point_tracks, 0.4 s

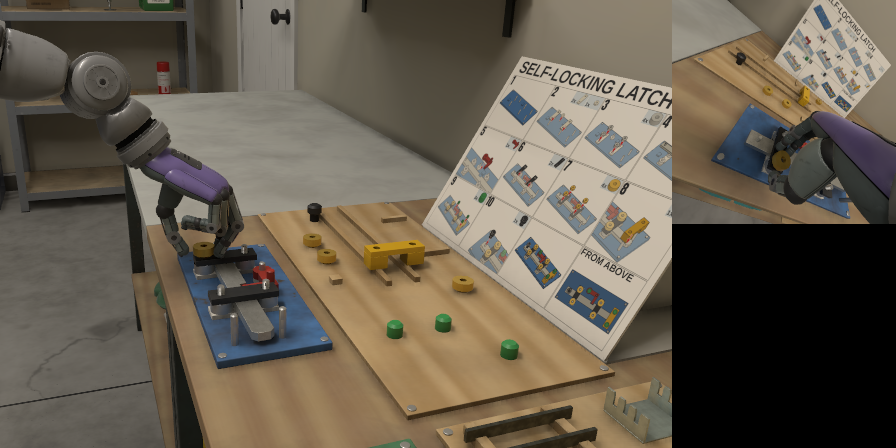R -170 27 858, -4 94 34, 98 -3 19, 30, tips 15 25 122, 24 70 123, 6 70 123, -8 31 78, -18 32 70. Base. Camera 376, 3 -94 -35
0: (197.7, 151.7, 0.817)
1: (180.3, 244.8, 0.853)
2: (220.3, 243.6, 0.862)
3: (0.015, 0.025, 0.122)
4: (0.024, 0.070, 0.123)
5: (0.006, 0.070, 0.123)
6: (-0.008, 0.031, 0.078)
7: (-0.018, 0.032, 0.070)
base: (0.000, 0.000, 0.000)

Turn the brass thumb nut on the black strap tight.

0: (197.8, 151.2, 0.815)
1: (186.7, 249.3, 0.839)
2: (215.7, 238.2, 0.876)
3: (0.015, 0.025, 0.121)
4: (0.023, 0.069, 0.123)
6: (-0.009, 0.031, 0.078)
7: (-0.018, 0.033, 0.071)
